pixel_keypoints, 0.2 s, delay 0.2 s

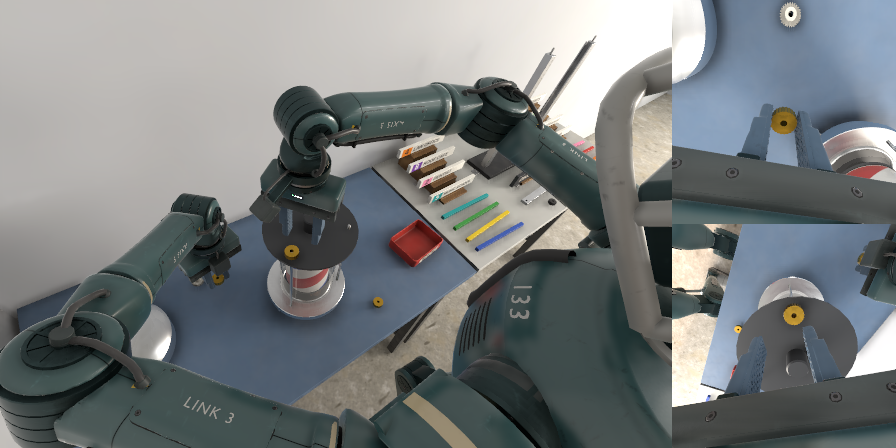R -56 12 541, -10 63 77, -95 -29 11, 40. L -252 114 700, -12 63 77, 68 -52 52, 24. Base. Camera 766, 11 -63 -77

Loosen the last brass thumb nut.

R456451539468541519443510545 L377574602393606583377618595 B500500500
